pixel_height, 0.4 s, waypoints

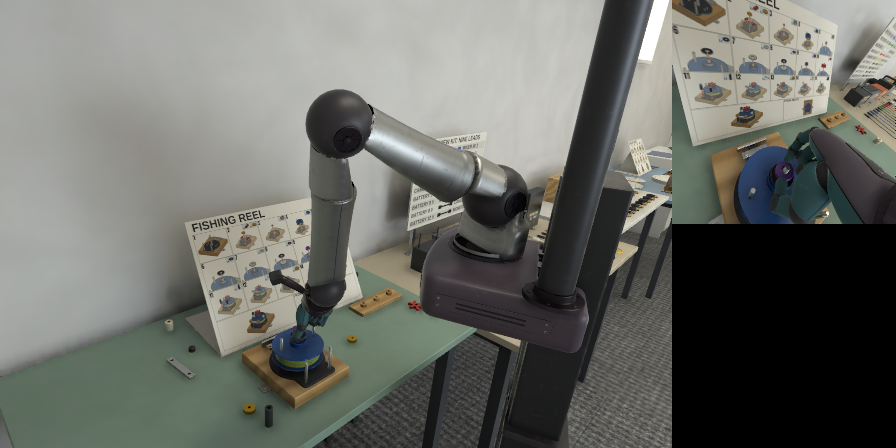R -56 621 903, -30 95 4, 13 0 99, 12, tips 17 28 106, 17 65 108, 6 45 63, -10 43 56, -22 42 51. Base. Camera 732, 2 35 94, 100 -6 0

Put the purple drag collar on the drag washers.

R297334105500500500488t500504498i501493497m500499500r500499500l501500500
